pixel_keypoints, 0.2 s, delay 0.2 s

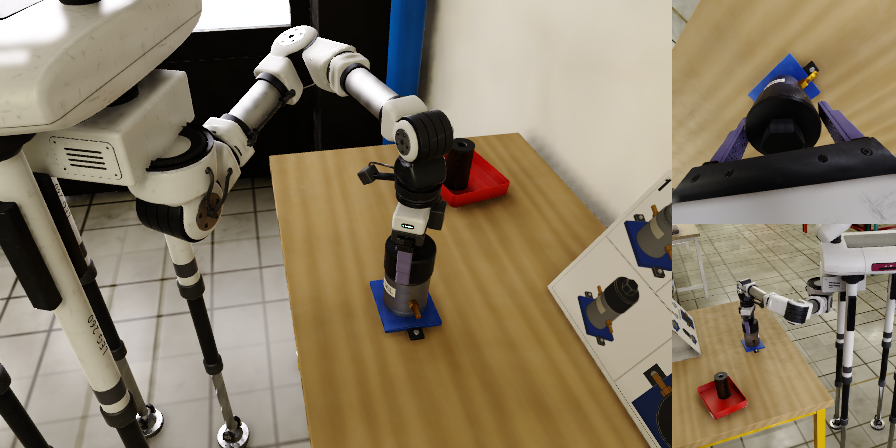R 122 54 859, 0 78 62, 32 -59 74, 91. Base. Camera 1535, 0 -78 -63

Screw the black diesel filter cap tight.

R579460499597575507550521493
